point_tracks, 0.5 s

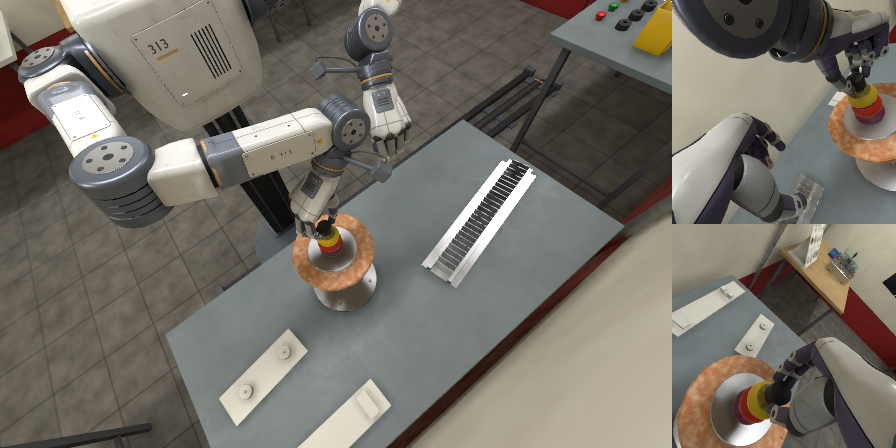R -25 4 627, 14 46 87, -71 66 -24, 24, tips 15 26 125, 24 66 126, 6 65 125, -10 42 56, -22 42 51. L 96 -140 639, 17 58 80, -19 -78 60, 39, tips 15 -10 124, 15 -83 125, 7 -44 74, -10 -41 66, -21 -39 60. Base. Camera 1634, -15 -46 -87
0: (310.4, 193.3, 0.522)
1: (330.5, 218.0, 0.633)
2: (315.1, 232.3, 0.622)
3: (0.015, 0.026, 0.125)
4: (0.024, 0.066, 0.126)
5: (0.006, 0.065, 0.125)
6: (-0.010, 0.042, 0.056)
7: (-0.022, 0.042, 0.051)
10: (376.9, 106.1, 0.543)
11: (376.5, 147.7, 0.657)
12: (384.3, 165.6, 0.622)
13: (0.015, -0.010, 0.124)
14: (0.015, -0.083, 0.125)
15: (0.007, -0.044, 0.074)
16: (-0.010, -0.041, 0.066)
17: (-0.021, -0.039, 0.060)
base: (0.000, 0.000, 0.000)

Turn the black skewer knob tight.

0: (309.6, 193.3, 0.523)
1: (321.8, 213.7, 0.641)
2: (322.8, 237.1, 0.614)
3: (0.015, 0.022, 0.125)
4: (0.024, 0.071, 0.125)
5: (0.006, 0.072, 0.125)
6: (-0.010, 0.041, 0.062)
7: (-0.021, 0.040, 0.057)
10: (376.8, 106.0, 0.543)
11: (376.5, 147.6, 0.657)
12: (384.2, 165.4, 0.622)
17: (-0.021, -0.039, 0.059)
